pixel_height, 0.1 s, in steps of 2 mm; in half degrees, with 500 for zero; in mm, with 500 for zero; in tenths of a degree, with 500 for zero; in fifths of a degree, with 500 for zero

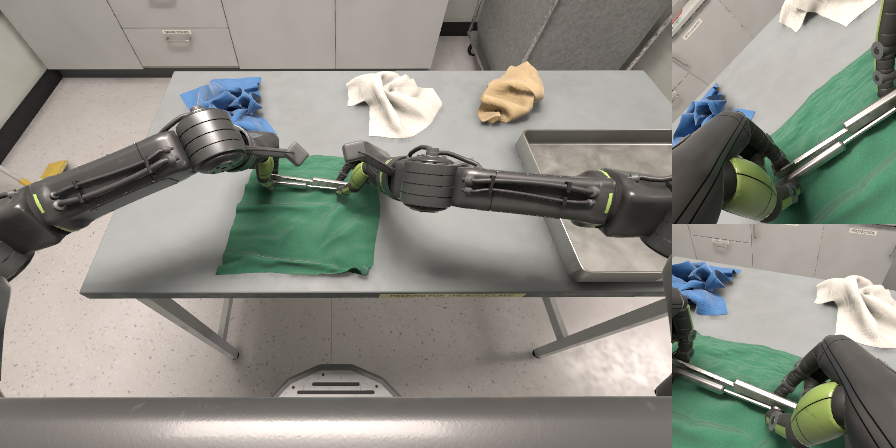R 11 481 390, -53 84 9, 8 -6 100, 5, tips 15 31 124, 16 57 126, 7 44 65, -10 42 57, -22 41 52. L -123 483 400, 0 100 0, -15 0 -99, 0, tips 16 -36 123, 16 -58 125, 7 -45 64, -10 -42 57, -22 -41 52. Base. Head 0 58. Camera 1326, 0 85 53, 100 0 0

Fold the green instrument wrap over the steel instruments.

R341184420500499500495t500508498i501492497m500500500r500500500l500500500 L271181420500499500499t500496499i501504498m500500500r501501500l500500500 B500500500
